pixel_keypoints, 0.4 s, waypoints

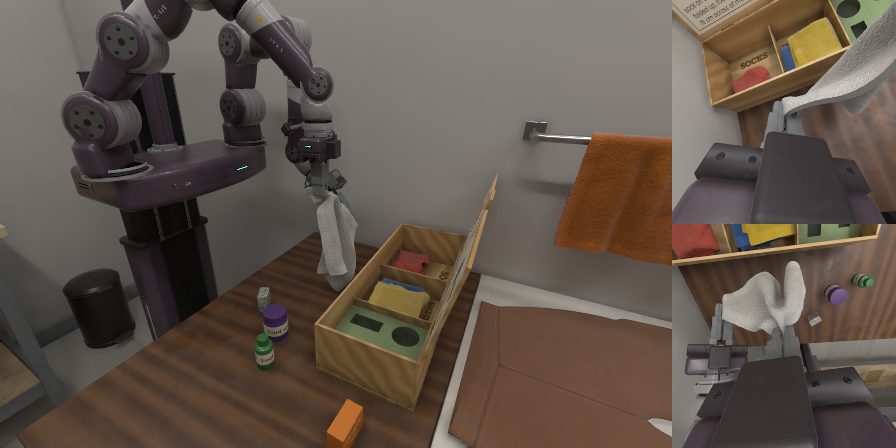R -36 -79 736, 1 91 41, -40 38 -83, 5. L 33 -26 880, 60 80 -3, -75 56 -35, 7. Base. Camera 532, -1 -91 -41

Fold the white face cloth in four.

R477375515480451510477454517 L488416504508473524514468516 B500500500
